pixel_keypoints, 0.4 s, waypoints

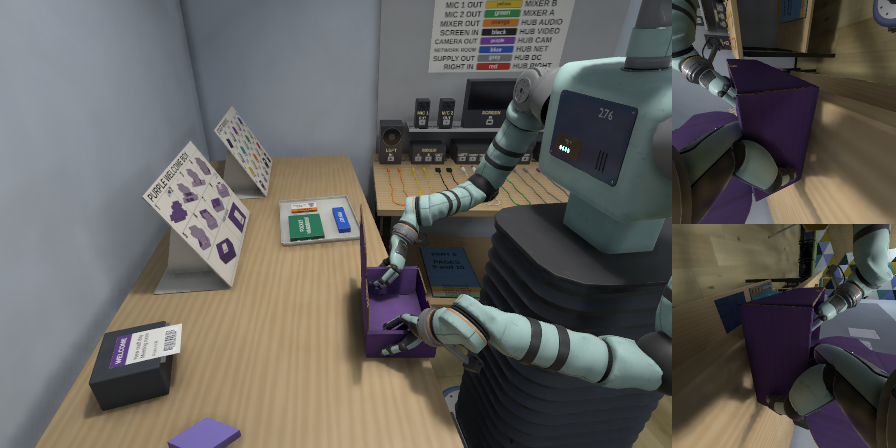R 96 135 907, -68 64 36, -1 48 -88, 20, tips 13 26 103, 18 60 105, 3 57 105. L 97 246 733, -69 68 27, 4 40 -91, 3, tips 9 -31 103, 16 -46 104, 2 -47 103. Base. Camera 590, -2 -88 -48

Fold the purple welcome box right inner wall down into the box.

R575531501537573490539581507t500509498i499488498m501492498 L594633503548692507547683500t507470484i501517492m501508496 B500499500
